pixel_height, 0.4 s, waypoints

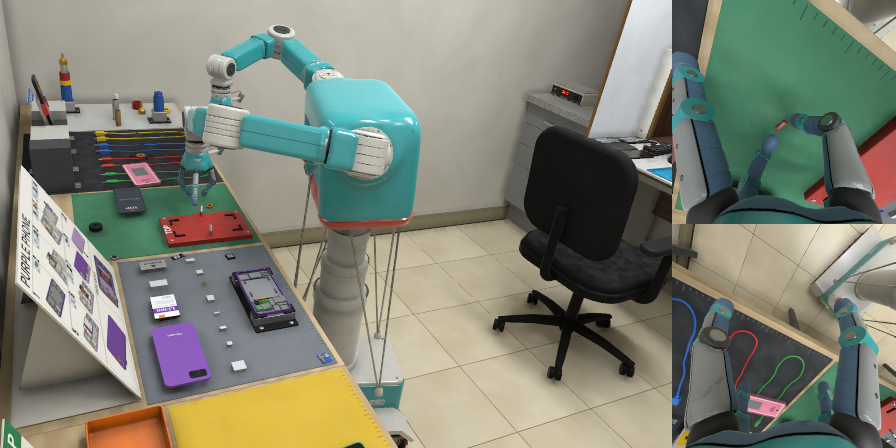R -304 638 1769, 0 100 0, 16 0 -99, 126, tips 0 -73 123, 72 0 123, 0 72 123, -72 0 123. L -319 715 1490, -1 100 0, 99 1 15, 23, tips 0 18 122, 96 0 109, 0 -18 122, -96 0 109. Base. Camera 740, 5 46 89, 99 -11 0

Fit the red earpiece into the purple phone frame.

R219133102 L195193017500496500493t500499501m500502501 B500500500
